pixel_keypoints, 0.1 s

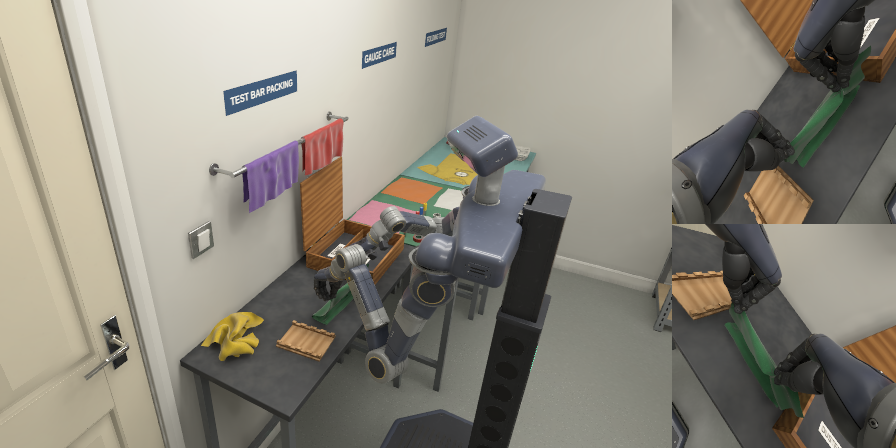R 71 171 1604, 0 88 48, -100 -4 8, 0, tips 16 43 126, 22 53 126, 6 50 127, -13 47 122, -28 49 110. L -11 229 1499, 0 88 47, 57 39 -73, 0, tips 12 -50 122, 21 -47 125, 1 -50 126, -13 -47 121, -28 -49 109. Base. Camera 1831, 1 -88 -48

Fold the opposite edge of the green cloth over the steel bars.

R524536500526580500520579500t504543477i497473487m499486492r500501500l500501500 L500566500501615500498610500t508468481i497521490m504513493r500500500l500500500 B500500500
